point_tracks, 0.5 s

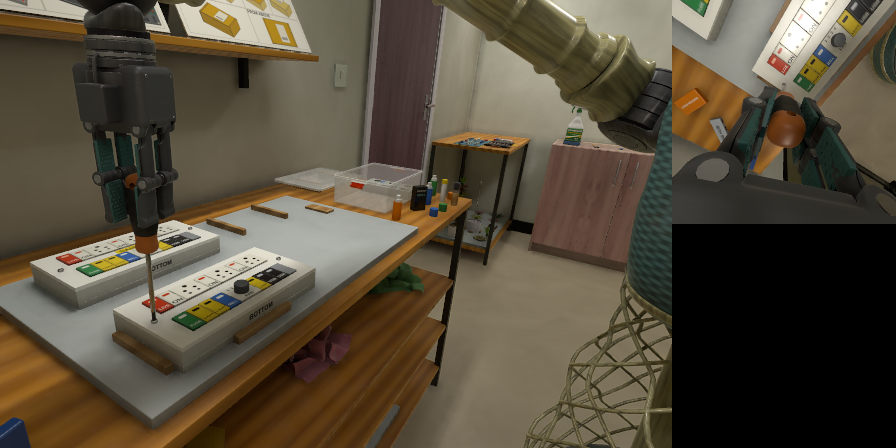R -224 -23 458, -5 94 34, 97 13 -21, 28. Base. Camera 1138, 5 -94 -34
0: (125.7, 92.3, 0.417)
1: (120.9, 200.1, 0.463)
2: (157.7, 205.2, 0.453)
base: (0.000, 0.000, 0.000)

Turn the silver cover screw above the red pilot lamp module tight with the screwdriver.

0: (124.4, 86.2, 0.414)
1: (121.9, 196.3, 0.457)
2: (154.4, 199.3, 0.453)
